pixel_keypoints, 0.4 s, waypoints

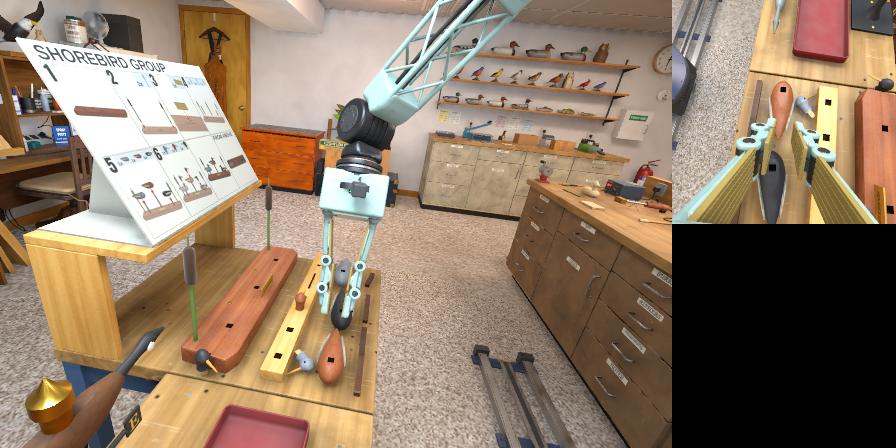R 2 144 615, -17 98 -7, -98 -16 10, 25. Camera 1254, 9 -92 -37

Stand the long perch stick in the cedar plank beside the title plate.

R537548487540650450515644451
